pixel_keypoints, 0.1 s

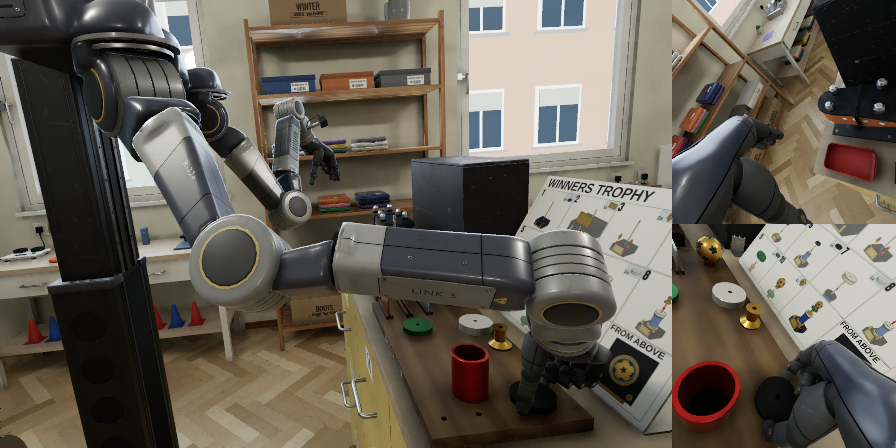R 259 215 490, -8 93 36, 74 -19 65, 36, tips 15 11 124, 15 80 126, 6 44 74, -10 40 66, -22 39 60. L -35 -142 1197, 7 98 20, -64 20 -74, 96, tips 15 12 123, 21 -106 124, 4 -106 125, -13 -107 122, -28 -104 102. Base. Camera 361, -7 -98 -20

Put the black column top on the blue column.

R724630500691757511703736490t500503500i500497500m500500500r500500500l500500500 L485374500 B500500500
